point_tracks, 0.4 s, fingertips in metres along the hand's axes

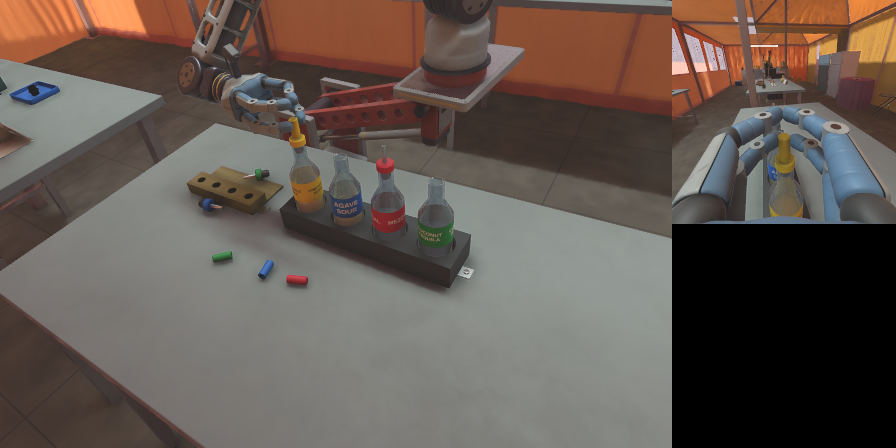R -77 -183 749, 72 39 -57, -68 55 -49, 0, tips 18 -7 146, 18 6 146, -18 13 147, -18 -13 147. Base. Camera 582, -13 -74 -66
0: (243.5, 94.8, 0.818)
1: (292.5, 108.6, 0.754)
2: (283.6, 113.8, 0.745)
3 thumb: (0.018, -0.007, 0.146)
4 index: (0.018, 0.006, 0.146)
5 middle: (-0.018, 0.013, 0.147)
6 ring: (-0.018, -0.013, 0.147)
base: (0.000, 0.000, 0.000)

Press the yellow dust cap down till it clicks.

0: (244.3, 97.7, 0.822)
1: (293.1, 111.6, 0.758)
2: (284.2, 116.9, 0.748)
4 index: (0.018, 0.005, 0.145)
5 middle: (-0.018, 0.008, 0.145)
6 ring: (-0.018, -0.009, 0.145)
